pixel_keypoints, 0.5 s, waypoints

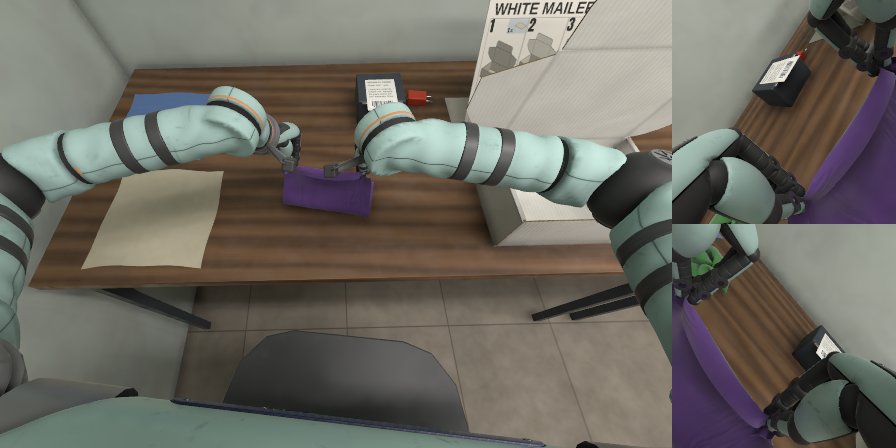R 52 -106 564, 1 47 88, -6 -88 47, 0, tips 12 38 104, 18 43 106, 2 39 106. L -87 -127 582, 2 47 88, -38 82 -43, 0, tips 12 -32 104, 18 -40 105, 3 -38 105. Base. Head 6 54. Camera 565, -1 -47 -88

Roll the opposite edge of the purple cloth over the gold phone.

R534329566529406554528394553t506532480i497476487m503487492 L455318563461394553464384552t505465479i497523486m502512493 B500500500
